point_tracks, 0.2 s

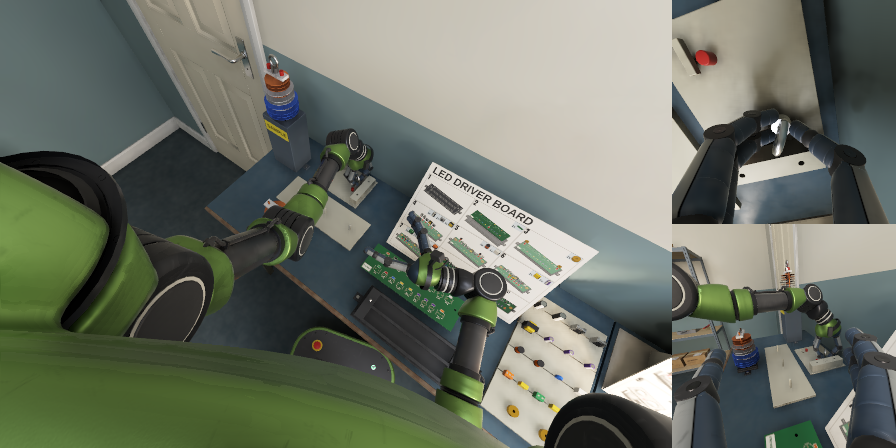R 139 26 693, -62 -69 36, 78 -55 29, 126, tips 0 -75 146, 12 74 147, -12 74 147. L 81 -164 1017, 0 46 89, 86 -45 23, 11, tips 0 14 145, 12 -14 146, -12 -14 146. Camera 848, 0 -46 -89
0: (426.9, 270.0, 0.649)
1: (369.2, 250.7, 0.672)
2: (411.7, 217.5, 0.713)
3: (0.000, -0.075, 0.146)
4: (0.012, 0.074, 0.147)
5: (-0.012, 0.074, 0.147)
10: (359.6, 156.1, 0.910)
11: (360.6, 176.5, 1.020)
12: (353.6, 180.0, 1.013)
13: (0.000, 0.014, 0.145)
14: (0.012, -0.014, 0.146)
15: (-0.012, -0.014, 0.146)

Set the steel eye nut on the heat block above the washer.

0: (426.8, 270.0, 0.649)
1: (369.1, 250.7, 0.672)
2: (411.7, 217.5, 0.713)
10: (359.5, 156.4, 0.911)
11: (359.3, 177.3, 1.020)
12: (354.7, 179.6, 1.015)
13: (0.000, 0.004, 0.141)
14: (0.012, -0.005, 0.143)
15: (-0.012, -0.006, 0.144)
